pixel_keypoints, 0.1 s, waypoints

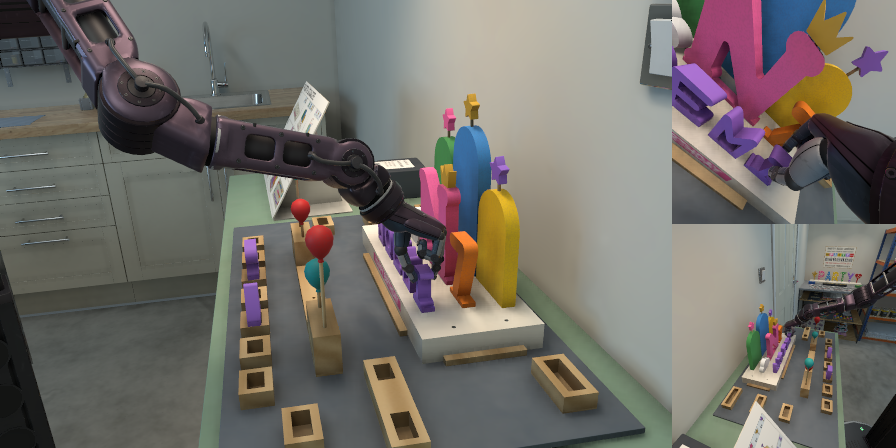R 126 71 823, 12 95 28, 98 -15 10, 8, tips 13 25 104, 13 52 106, 6 38 53, -8 36 47, -18 35 43. Base. Camera 463, -6 -93 -36

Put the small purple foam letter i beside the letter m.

R580451499579573499592570498t500499500i500499500m500500500r500500500l501499501 B501501501
